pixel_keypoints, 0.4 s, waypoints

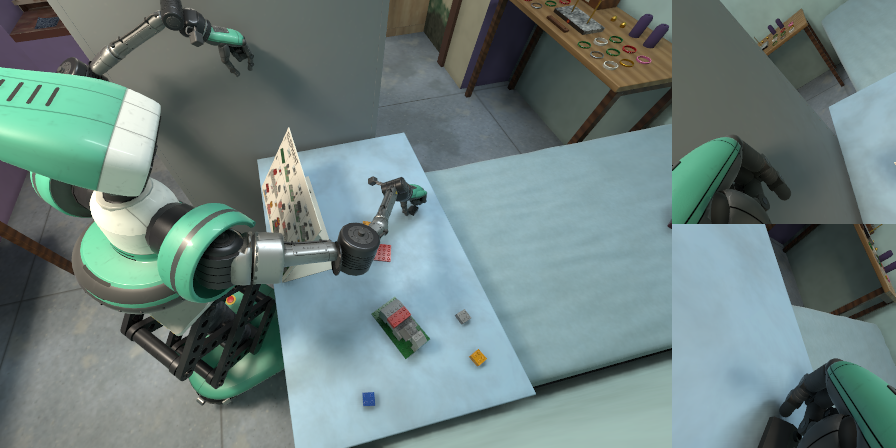R 278 -61 1162, 23 65 72, 62 -67 41, 26, tips 15 18 125, 15 75 125, 6 44 74, -10 40 66, -21 39 60. L -280 -466 944, 12 47 88, -87 48 -14, 14, tips 15 -27 124, 15 -67 125, 7 -43 74, -10 -40 66, -21 -39 60. Base. Camera 1697, -3 -53 -85

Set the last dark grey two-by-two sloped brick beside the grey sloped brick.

R572439503569482501577467505t500499500i499502501m500500500r500500501 L390208499403271500411266499t500500500i500500500m500500500r500500499l500500500 B500500500
